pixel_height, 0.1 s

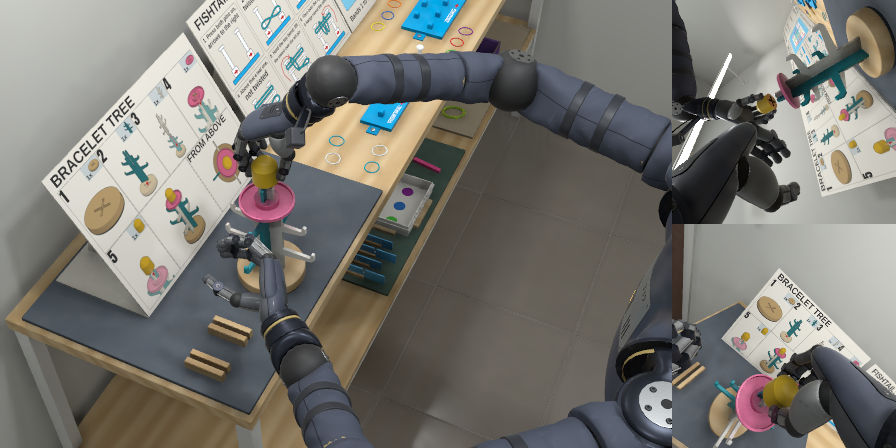R -108 1051 1072, 0 100 0, -95 0 31, 34, tips 15 23 124, 22 73 126, 4 71 125, -12 64 122, -27 67 109. L -171 1098 913, -91 0 42, -40 25 -88, 34, tips 15 -22 125, 21 -71 125, 4 -71 125, -13 -72 121, -28 -74 109. Camera 1311, 0 74 67, 100 0 0

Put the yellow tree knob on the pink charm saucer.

R266171256500481500485t504533488i498477493m501489496r500500500 L219266213500500500501t500501500m500500500r500500500l500500500
